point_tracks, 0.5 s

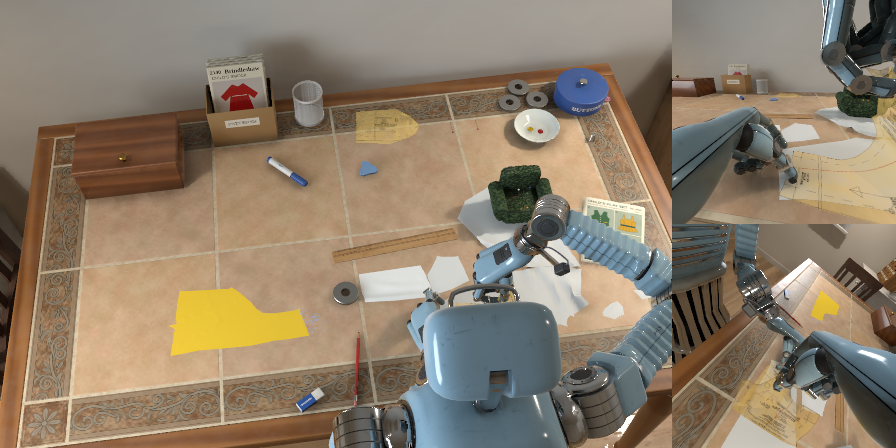R 345 155 1619, 43 54 72, -90 35 27, 0, tips 18 80 126, 18 95 128, 7 69 81, -10 64 58, -22 62 51. L 253 204 1743, 57 15 81, 42 79 -44, 20, tips 16 -58 127, 16 -121 127, 7 -69 82, -9 -63 72, -20 -61 63. Camera 1575, -4 -57 -82
0: (481.2, 267.9, 1.532)
1: (502.2, 294.7, 1.616)
2: (493.2, 297.7, 1.622)
3: (0.018, 0.080, 0.126)
4: (0.018, 0.095, 0.128)
5: (0.007, 0.069, 0.081)
6: (-0.010, 0.064, 0.058)
7: (-0.022, 0.062, 0.051)
10: (420.5, 309.4, 1.646)
11: (450.1, 319.7, 1.734)
12: (441.5, 304.8, 1.752)
13: (0.016, -0.058, 0.127)
14: (0.016, -0.121, 0.127)
15: (0.007, -0.069, 0.082)
16: (-0.009, -0.063, 0.072)
17: (-0.020, -0.061, 0.063)

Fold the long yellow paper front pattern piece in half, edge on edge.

0: (462.9, 274.9, 1.549)
1: (487.2, 301.4, 1.629)
2: (478.4, 304.1, 1.635)
3: (0.017, 0.087, 0.123)
4: (0.020, 0.085, 0.124)
5: (0.008, 0.068, 0.077)
7: (-0.021, 0.062, 0.051)
10: (420.3, 309.6, 1.648)
11: (450.0, 320.4, 1.736)
12: (440.9, 304.6, 1.755)
13: (0.013, -0.055, 0.127)
15: (0.007, -0.068, 0.081)
17: (-0.020, -0.061, 0.062)
